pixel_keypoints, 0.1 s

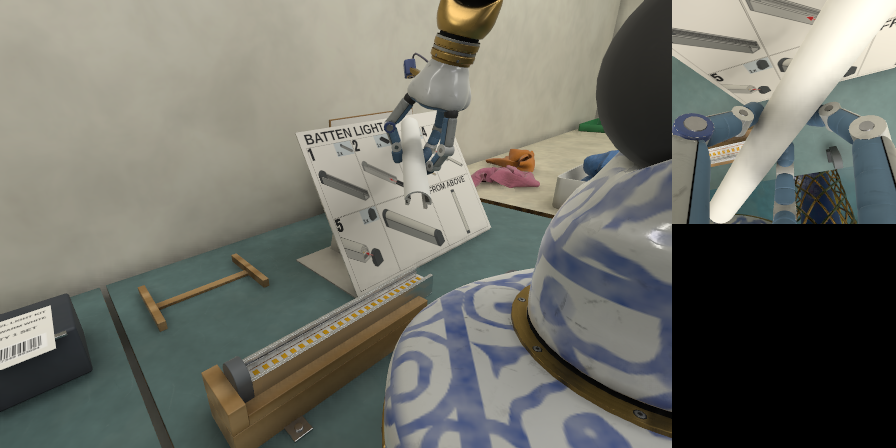R 131 -105 575, -18 80 58, 97 23 -1, 36, tips 0 -28 147, 21 14 146, -21 14 146. Base. Camera 351, -5 -92 -38

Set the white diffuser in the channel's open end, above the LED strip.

R621325570590428563614436546t500505499i497497499m503497499 B500500500
